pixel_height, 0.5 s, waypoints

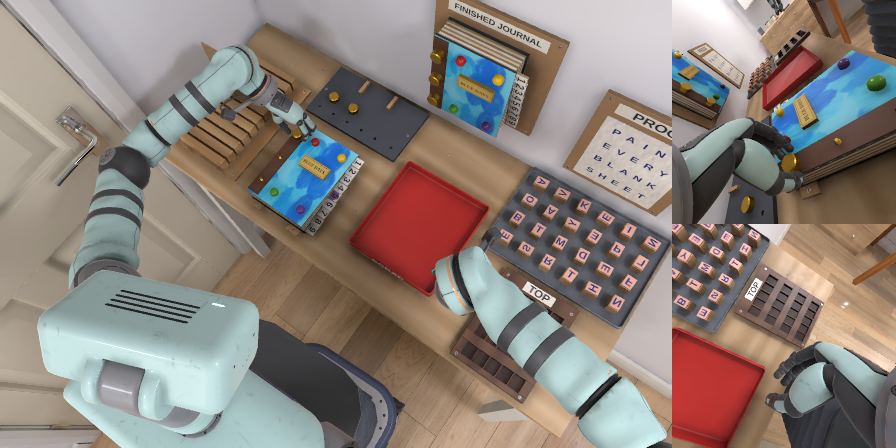R 70 861 228, -39 71 59, 39 70 -59, 19, tips 12 24 104, 20 55 105, 5 56 105. L -208 966 597, 0 100 0, -94 0 34, 26, tips 13 -20 104, 21 -59 106, 5 -59 105. Base. Camera 1029, -12 92 36, 99 12 0

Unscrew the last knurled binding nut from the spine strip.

R440280167500500500501t500499500i500501500m500501500 L296132063500553500492t500497500i499503499m501503500 B500500500
